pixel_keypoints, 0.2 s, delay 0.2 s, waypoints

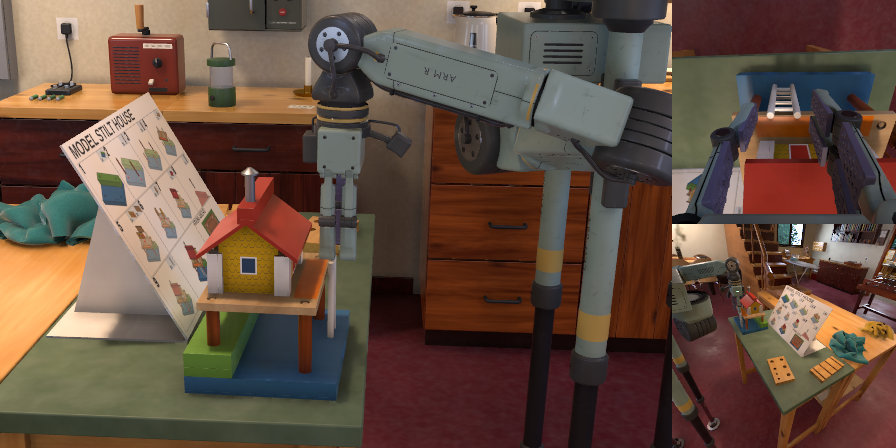R 5 18 1137, -2 96 29, -10 29 -95, 49. Base. Camera 510, 1 -95 -30

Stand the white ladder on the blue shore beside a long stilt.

R538324482537452491533480473 B500500500
